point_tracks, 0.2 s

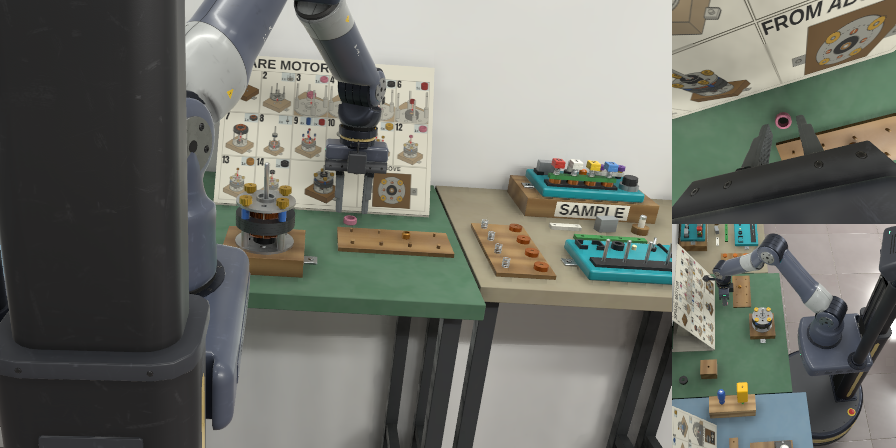R 30 -34 1271, -7 92 38, 100 6 4, 37. Base. Camera 491, 7 -92 -38
0: (356.2, 142.5, 1.225)
1: (335.7, 203.8, 1.270)
2: (366.2, 205.6, 1.273)
base: (0.000, 0.000, 0.000)

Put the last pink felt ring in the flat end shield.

0: (355.6, 142.0, 1.224)
1: (335.3, 203.4, 1.269)
2: (365.7, 205.2, 1.272)
